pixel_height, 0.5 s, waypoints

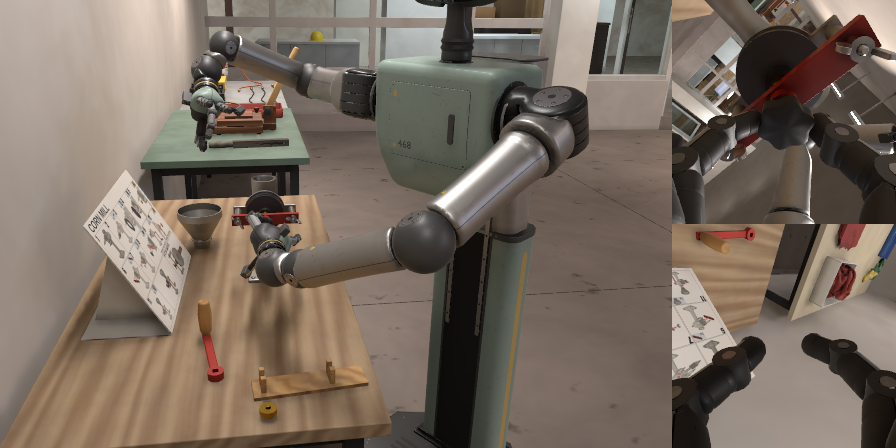R -298 304 1336, 12 56 -82, 45 -76 -46, 24, tips 0 -22 145, 23 100 131, 0 20 146, -23 101 131. L -158 496 1288, -17 -1 99, -69 -71 -13, 28, tips 0 24 145, 23 -79 145, 0 -21 146, -23 -78 145. Base. Camera 696, 0 36 93, 100 -1 0

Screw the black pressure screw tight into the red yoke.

R205138392500500500501t500499500i500503497m500501500r500502498 L266225198482500624485t500486495i500499500m500520492 B500500500
